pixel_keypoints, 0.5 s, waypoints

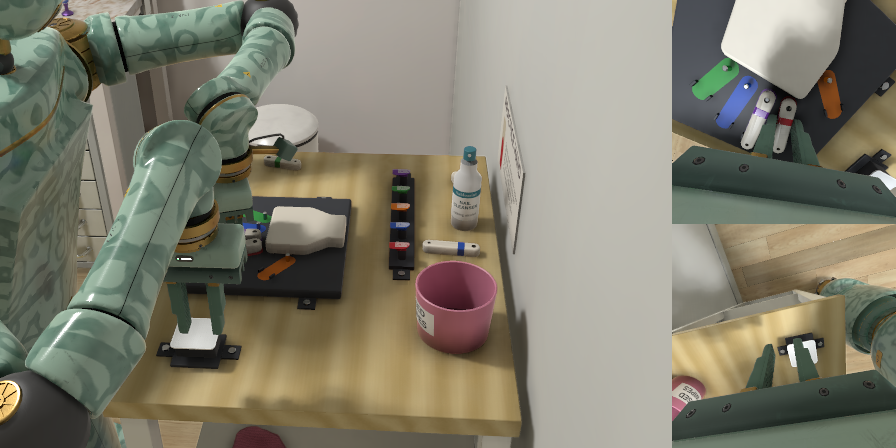R -152 109 946, 2 82 57, -100 -3 8, 27. L -141 30 1186, 2 82 57, 23 55 -80, 22. Base. Camera 725, -2 -82 -57

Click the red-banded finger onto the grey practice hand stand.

R352514500 L402395490 B500500500
